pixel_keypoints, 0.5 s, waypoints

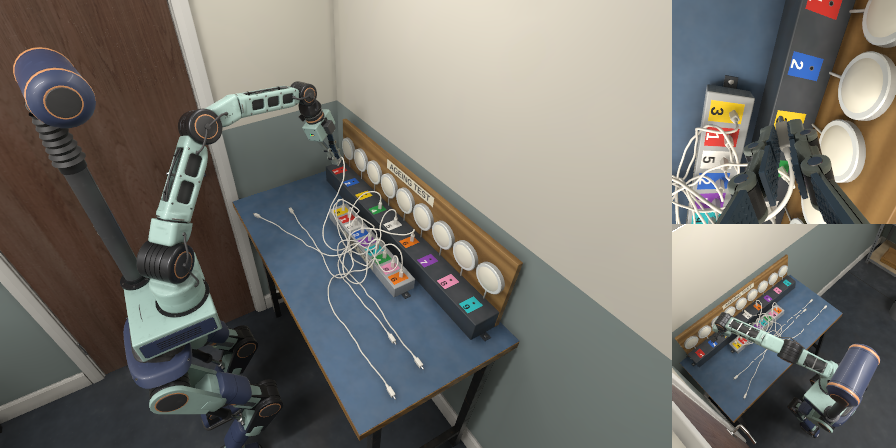R -1 -240 1440, 36 59 72, 47 -78 41, 11. Base. Camera 1024, -4 -75 -66

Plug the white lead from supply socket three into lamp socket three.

R505385551522424530524419529 B500500500
